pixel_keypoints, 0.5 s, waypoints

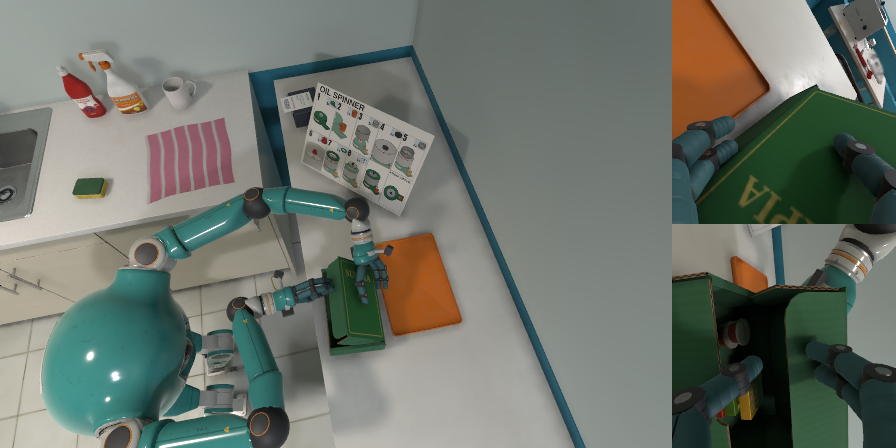R -28 179 1077, 94 -20 26, 14 -46 -87, 41, tips 0 -28 145, 12 27 147, -12 35 145. L 105 188 1091, 21 96 18, -53 27 -81, 85, tips 0 53 146, 12 -50 147, -12 -49 147. Base. Camera 1164, -4 -46 -89

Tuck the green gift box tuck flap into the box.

R447601479483601501491592513t500500500i500499500m500493502 L526539502527610507543589497t500499500i500500500m500503500 B500500500
